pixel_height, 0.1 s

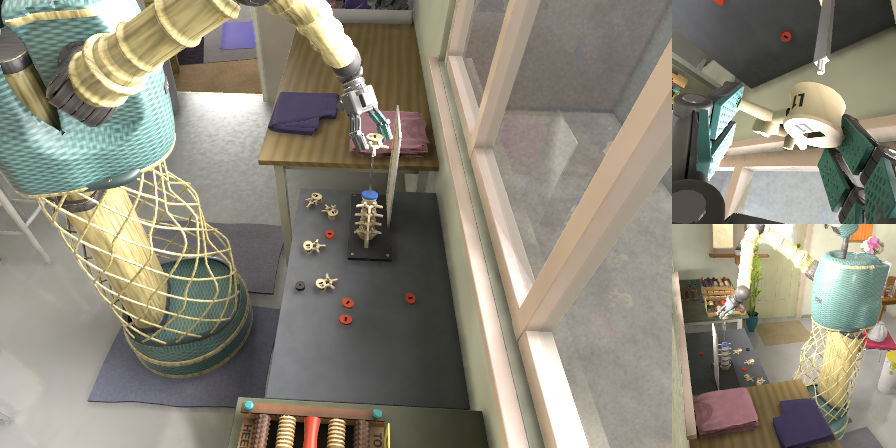R 109 722 1018, 36 77 -54, 83 0 56, 73. Base. Camera 1171, 0 72 69, 100 0 0

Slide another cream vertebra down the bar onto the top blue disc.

R372143437499499500494 B500500500
